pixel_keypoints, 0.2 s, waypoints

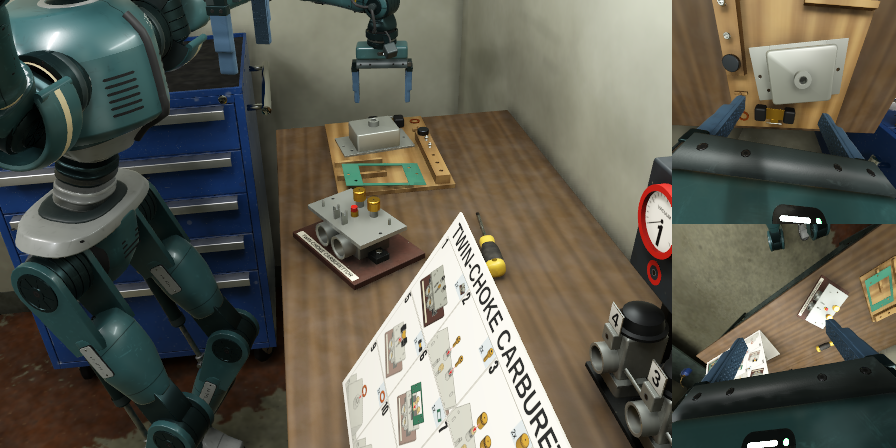R -116 -228 854, 5 84 54, 26 -53 80, 110. L 105 -290 1489, 4 84 54, -100 -1 9, 102. Base. Camera 674, -5 -84 -54

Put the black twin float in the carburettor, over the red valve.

R398115500 L546233530521310526573307532 B500500500
